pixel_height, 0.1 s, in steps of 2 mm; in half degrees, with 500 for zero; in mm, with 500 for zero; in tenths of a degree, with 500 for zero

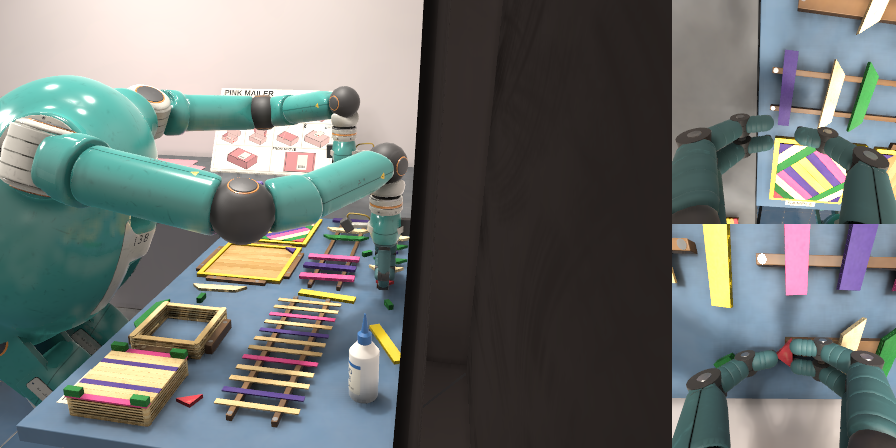R 92 460 927, 1 100 1, 12 -1 99, 12, tips 0 -15 130, 12 14 131, -12 14 132. L 20 401 1282, 0 100 0, -14 0 -99, 20, tips 0 19 129, 12 -18 131, -12 -18 131. Base. Camera 1272, 0 34 94, 100 0 0

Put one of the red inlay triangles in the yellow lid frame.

R383283406500500500488t500501498i500498498m500498498 L343197436t500501500i500500500m500500500 B500500500
